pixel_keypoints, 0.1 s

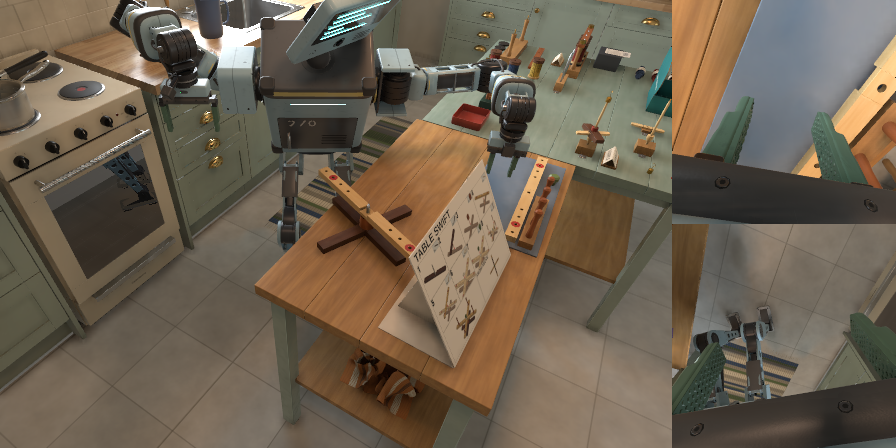R -374 -257 1163, -3 75 67, -100 2 -6, 110. L 507 -165 1374, -3 75 67, 96 19 -18, 52. Base. Camera 1661, 3 -75 -67

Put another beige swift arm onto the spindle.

R349288500 L687373513687426510663418514 B500500500
